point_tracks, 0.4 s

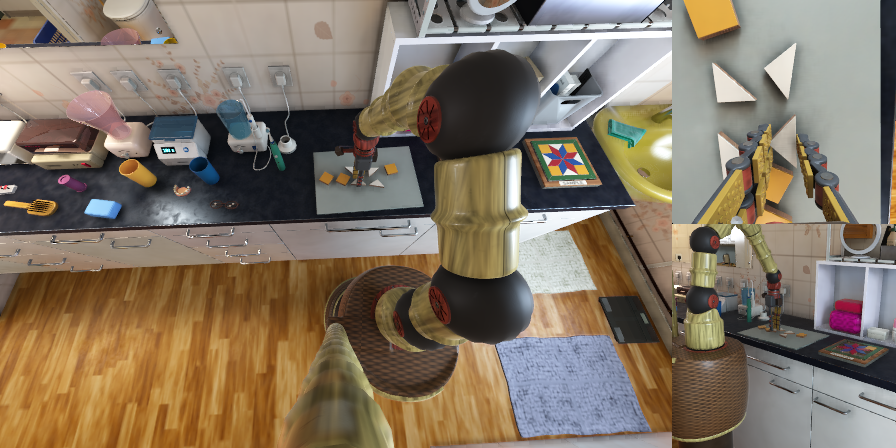R 90 -178 885, 0 35 94, 0 94 -35, 26. Camera 812, 0 -36 -93
0: (361.0, 159.1, 0.772)
1: (357.5, 172.9, 0.893)
2: (357.9, 183.0, 0.877)

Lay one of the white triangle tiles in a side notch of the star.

0: (384.8, 155.4, 0.754)
1: (377.8, 170.6, 0.874)
2: (378.7, 180.2, 0.858)
